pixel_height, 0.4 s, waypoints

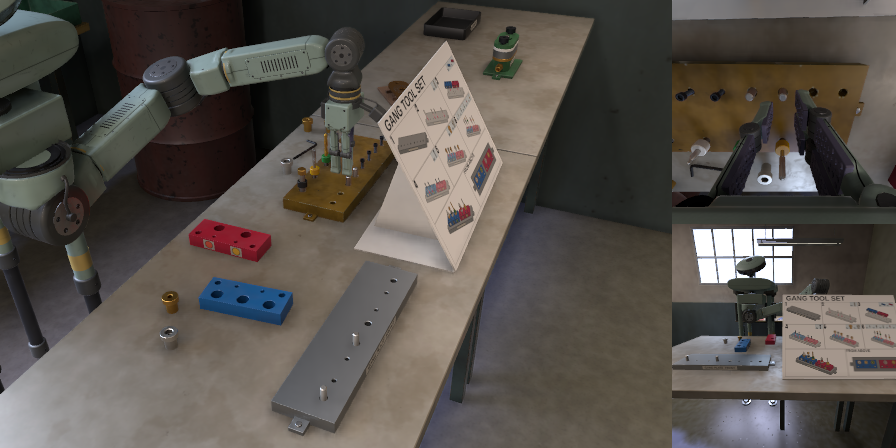R 11 687 1241, -1 100 -1, -41 -1 -91, 24. Base. Camera 767, -1 56 83, 100 1 0

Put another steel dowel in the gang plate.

R345174047501500499500 B500500500
